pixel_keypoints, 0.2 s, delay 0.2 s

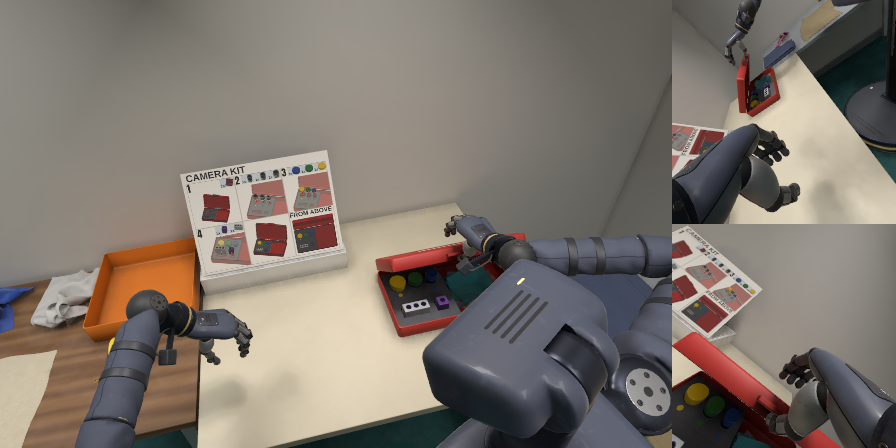R 296 49 1072, -10 36 93, -32 -89 32, 50, tips 15 12 124, 21 77 126, 4 77 125, -12 78 121, -28 80 110. L -232 284 936, 7 76 65, -93 29 -24, 41, tips 15 -19 124, 21 -75 125, 4 -75 125, -13 -74 122, -27 -77 110. Base. Camera 977, -7 -76 -64

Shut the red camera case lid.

R641522498626566499611523498t500496500i500506500m500506500r500506500l500506500 L380643500378702499408685501t500500500i500500500m500499500r500500500l500500500 B500500500
